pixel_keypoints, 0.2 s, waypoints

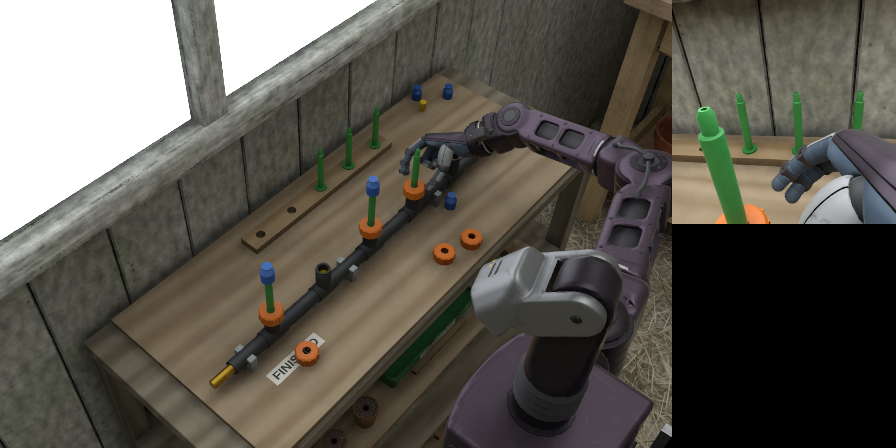R 143 -85 1409, -55 80 23, -62 -58 52, 43, tips 9 10 104, 20 66 105, 5 66 105, -8 33 56, -18 33 50. Base. Camera 1960, 1 -67 -74

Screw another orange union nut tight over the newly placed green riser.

R609355493581451494560424492t504504500i500499499m500500500r500501500l501500499
